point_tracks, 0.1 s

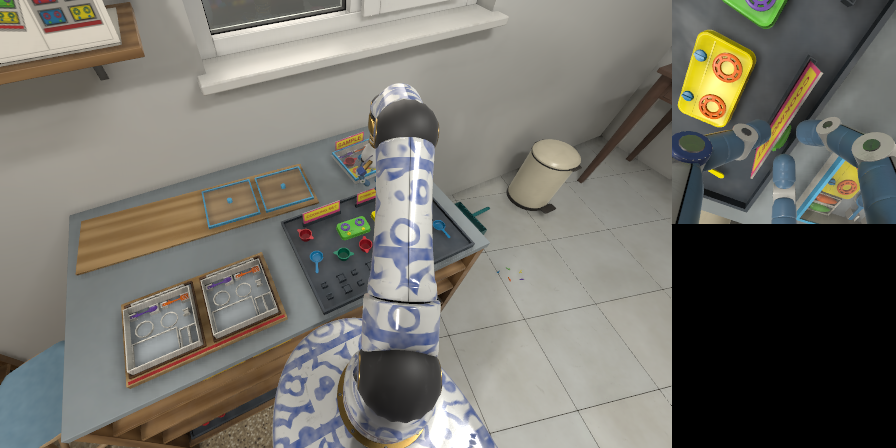R 116 -126 966, -1 60 80, -43 -72 54, 23, tips 0 -20 147, 17 10 146, -17 10 146. Base. Camera 781, 0 -61 -79
0: (377.8, 150.6, 0.871)
1: (376.8, 186.2, 0.955)
2: (369.8, 177.0, 0.978)
3: (0.000, -0.020, 0.147)
4: (0.017, 0.010, 0.146)
5: (-0.017, 0.010, 0.146)
base: (0.000, 0.000, 0.000)

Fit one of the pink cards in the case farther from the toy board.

0: (377.5, 151.4, 0.873)
1: (376.6, 187.0, 0.957)
2: (369.4, 177.5, 0.981)
3: (0.000, -0.020, 0.146)
4: (0.018, 0.010, 0.147)
5: (-0.017, 0.010, 0.147)
